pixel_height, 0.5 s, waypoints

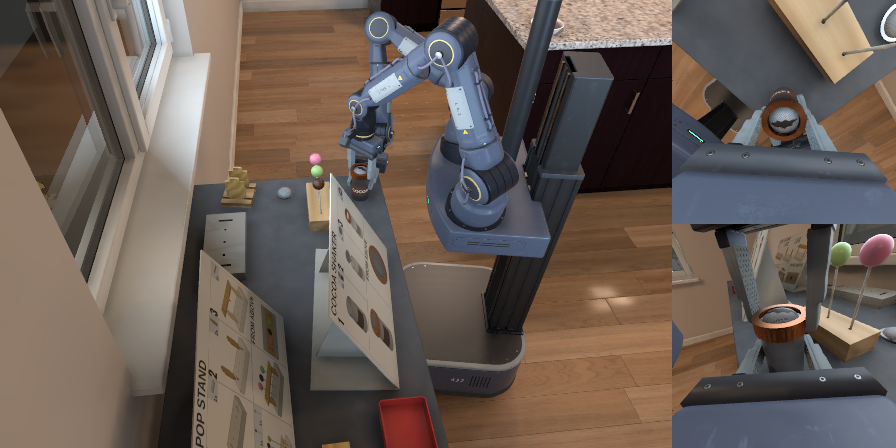R 77 1005 1232, -30 16 -94, -95 0 30, 53. L 77 956 1233, 0 100 0, -75 0 67, 61. Base. Camera 1058, 0 69 72, 100 0 0

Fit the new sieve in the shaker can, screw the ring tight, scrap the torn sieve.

R359182051501501500490 L360167105500441500490 B500500500
